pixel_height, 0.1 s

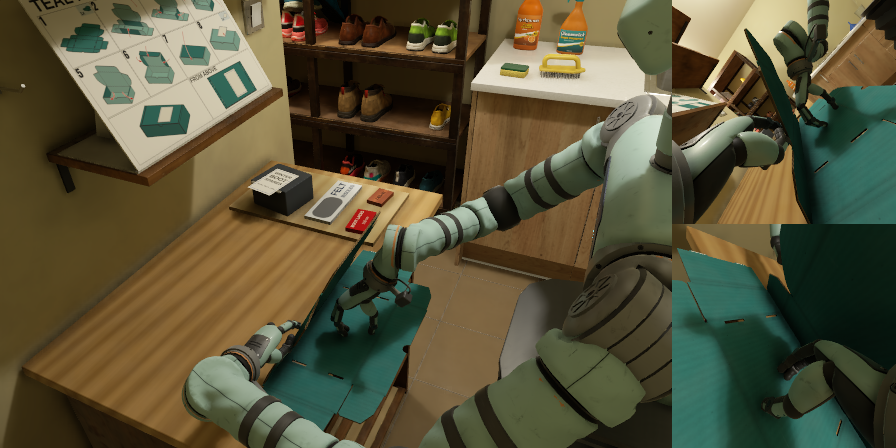R 11 750 736, 9 99 -5, -99 10 10, 37, tips 13 15 105, 18 65 105, 4 63 105. L -123 702 639, 17 87 47, -31 50 -81, 0, tips 28 -65 79, 24 -92 102, 5 -33 54. Base. Camera 767, -2 56 83, 100 4 0

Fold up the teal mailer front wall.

R357332007499500497510t500500499i500507500m500514503 L257361082500499500500t500500500i500500500m500500500 B500500500
